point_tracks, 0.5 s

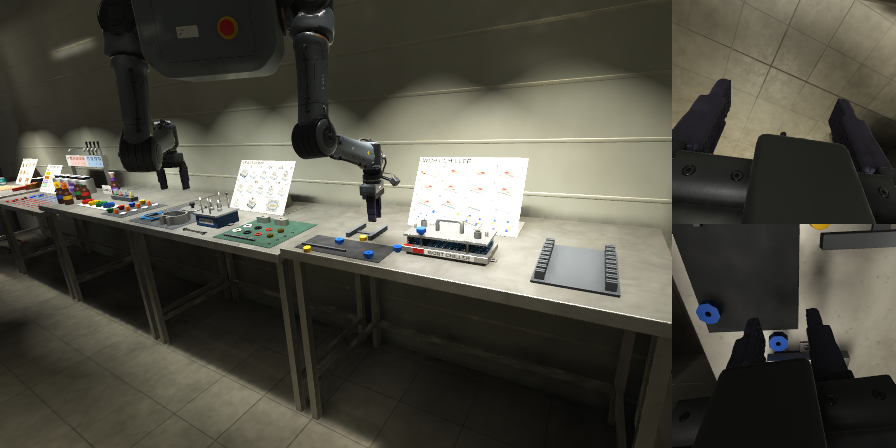R 139 -28 1336, 9 95 30, 43 -31 85, 41. L -613 -144 1425, 7 95 30, 94 3 -34, 94. Base. Camera 505, -8 -95 -30
0: (371.9, 182.2, 1.300)
1: (370.8, 217.8, 1.311)
2: (376.6, 212.8, 1.362)
10: (167.4, 153.3, 1.389)
11: (186.0, 185.0, 1.405)
12: (162.2, 185.1, 1.444)
base: (0.000, 0.000, 0.000)

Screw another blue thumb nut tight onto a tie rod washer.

0: (367.8, 199.2, 1.253)
1: (374.6, 235.2, 1.263)
2: (364.7, 230.8, 1.315)
10: (167.4, 153.3, 1.389)
11: (186.1, 185.0, 1.405)
12: (162.2, 185.1, 1.444)
